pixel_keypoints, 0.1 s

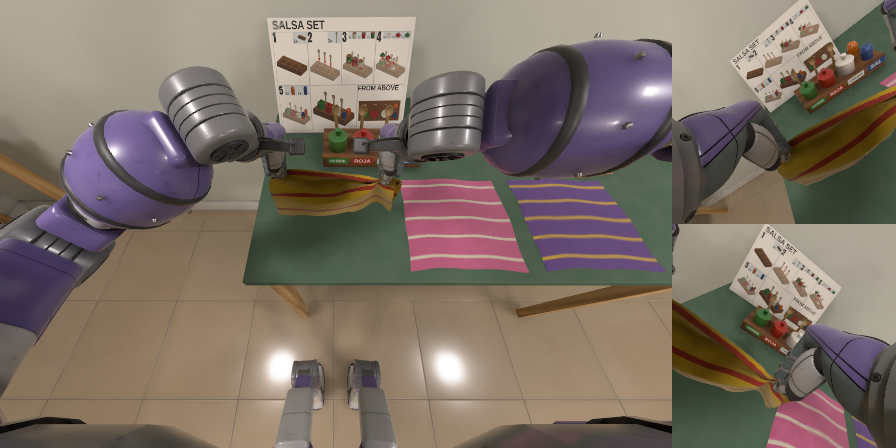R 97 -103 450, 0 48 88, 2 -88 48, 0, tips 15 30 124, 20 45 124, 3 43 123, -13 47 122. L -109 -103 449, 0 48 88, -2 88 -48, 0, tips 13 -44 122, 17 -51 125, 3 -44 123, -12 -47 121. Base. Head 0 60. Camera 521, 0 -50 -87

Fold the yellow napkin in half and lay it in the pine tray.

R562343500t503528489i499487493m501495497r500500500 L428342500t504481491i502514494m502505497r500500500 B500500500
